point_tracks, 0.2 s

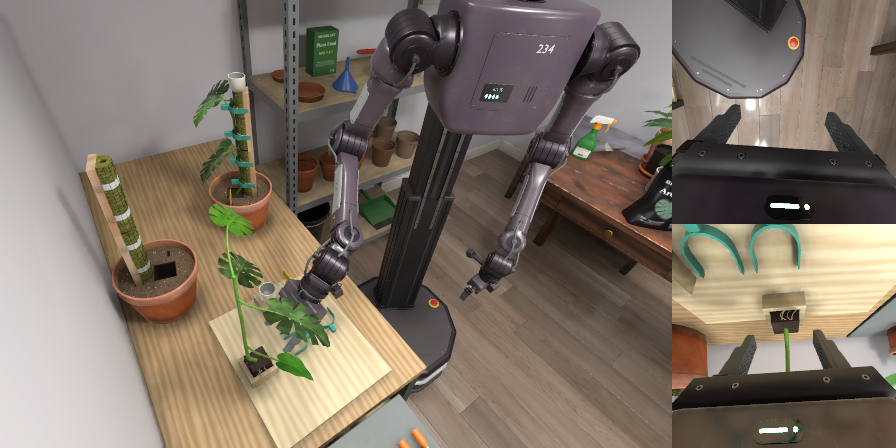R -132 256 850, -58 79 20, 60 58 -55, 74. L 494 229 1282, -1 52 85, 85 -45 28, 110. Base. Camera 1665, 8 -73 -68
0: (307.4, 294.0, 0.826)
1: (268.4, 318.1, 0.876)
2: (289.2, 347.9, 0.824)
10: (487.6, 274.3, 1.179)
11: (488.4, 278.8, 1.300)
12: (461.3, 297.3, 1.263)
base: (0.000, 0.000, 0.000)

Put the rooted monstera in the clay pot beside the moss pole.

0: (297.4, 298.4, 0.809)
1: (265.2, 328.7, 0.855)
2: (276.8, 346.2, 0.825)
10: (487.6, 274.5, 1.179)
11: (488.5, 278.9, 1.300)
12: (461.3, 297.4, 1.263)
